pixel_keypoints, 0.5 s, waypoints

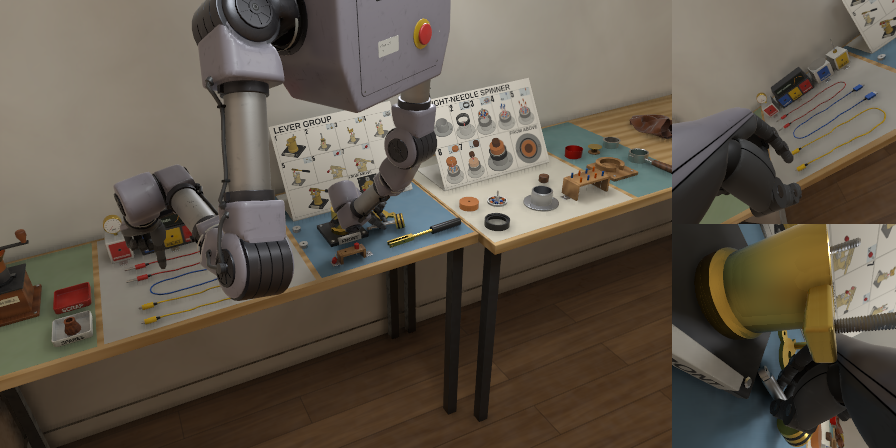R 136 -1 1682, 69 60 41, -7 -50 86, 7, tips 15 35 124, 21 58 125, 5 57 125, -11 40 61, -27 38 55. L -369 71 1188, 7 85 51, 46 43 -78, 14, tips 15 -26 124, 22 -66 126, 5 -44 74, -11 -40 66, -27 -38 59. Base. Camera 1669, -8 -86 -51

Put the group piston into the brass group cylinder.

R528445488545495497545490493t504530486i499486494m500484492r500501496l500502497 L310475500326555498323542502t500500500i500500500m500500499r500500499l500501500 B500500500
